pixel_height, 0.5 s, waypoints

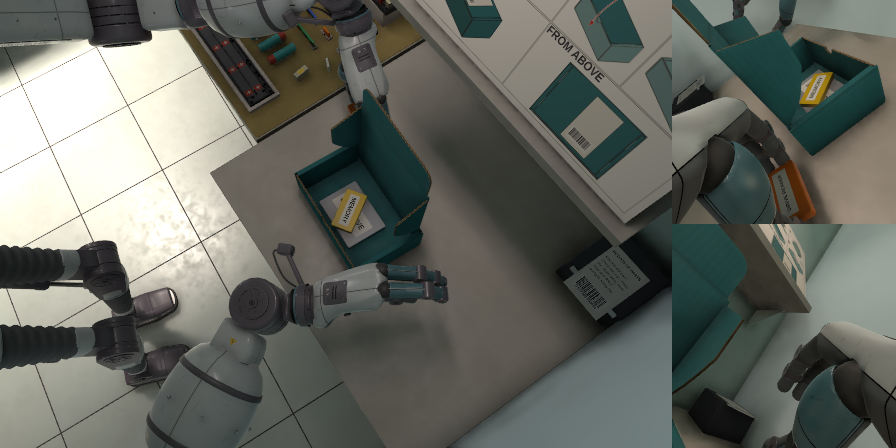R 82 811 171, 86 51 1, 51 -86 1, 55, tips 21 21 153, 30 95 154, 6 96 155. L -2 879 536, 2 100 -1, -41 2 91, 62, tips 21 -15 153, 30 -97 154, 6 -97 155. Base. Camera 934, -6 94 33, 100 6 0

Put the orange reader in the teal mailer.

R420291123500500500501t500500500i500500500m500499500 L330097089500496500485t500485499i500509499m500506499 B500500500
